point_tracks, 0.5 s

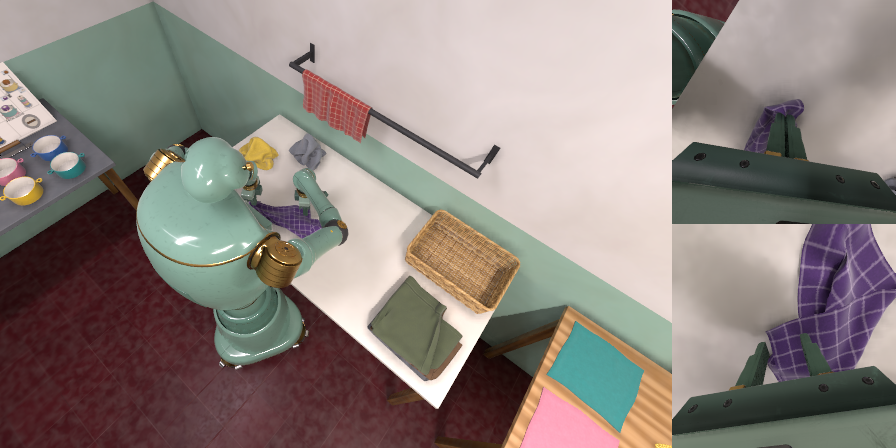R -136 -72 1484, -5 51 86, -2 86 -51, 45. L -360 -98 1446, -7 51 86, 14 -84 52, 2. Base. Camera 1288, 6 -51 -86
0: (304.2, 191.3, 1.381)
1: (305.3, 201.1, 1.501)
2: (304.4, 213.2, 1.467)
10: (248.8, 184.0, 1.343)
11: (253.7, 198.8, 1.452)
12: (252.4, 202.8, 1.440)
base: (0.000, 0.000, 0.000)

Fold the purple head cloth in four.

0: (304.5, 191.4, 1.388)
1: (305.4, 200.9, 1.508)
2: (304.7, 213.0, 1.475)
10: (248.9, 183.9, 1.343)
11: (253.7, 198.9, 1.451)
12: (252.5, 202.6, 1.441)
